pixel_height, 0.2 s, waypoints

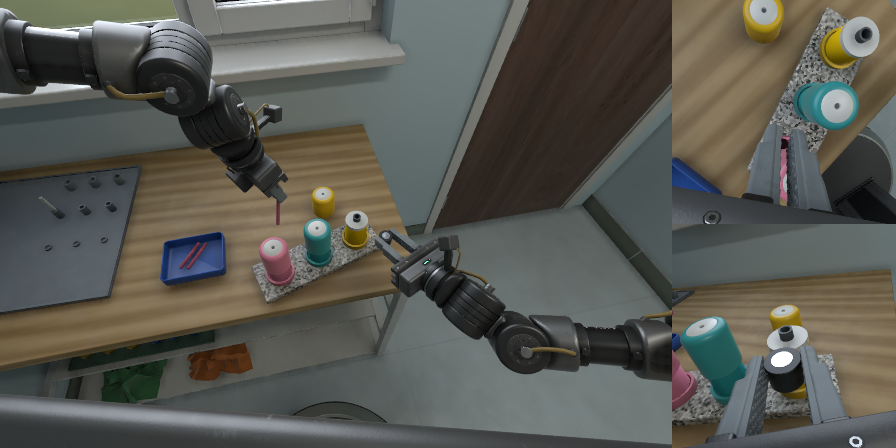R 105 553 361, -56 23 79, 82 0 58, 27. L -113 477 416, 26 95 17, 67 -6 -74, 7. Base. Camera 691, 0 81 58, 100 0 0

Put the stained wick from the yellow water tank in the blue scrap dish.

R386238138500500500473 L250204190492486507500 B500500500
